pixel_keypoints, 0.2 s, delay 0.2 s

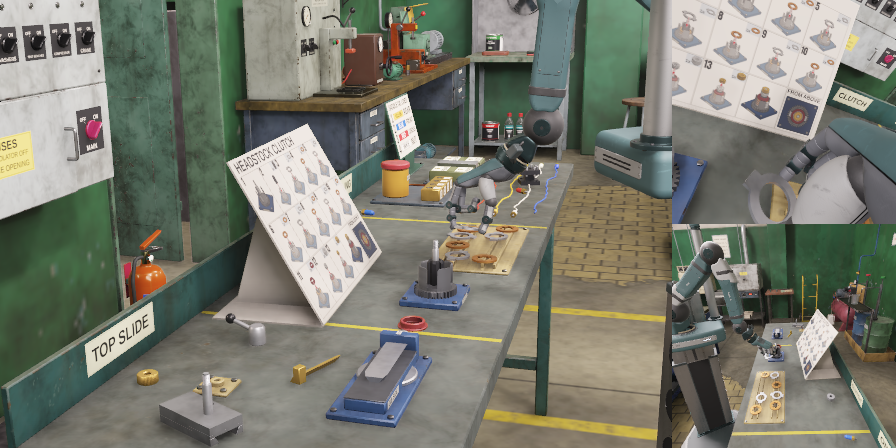R 255 2 1738, -16 99 2, -79 -14 59, 30, tips 15 15 124, 15 78 125, 6 44 70. Base. Camera 543, -2 -97 -25

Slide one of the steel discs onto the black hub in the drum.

R614404449618502453600499445t500503500i500497500m500500500 B500500500
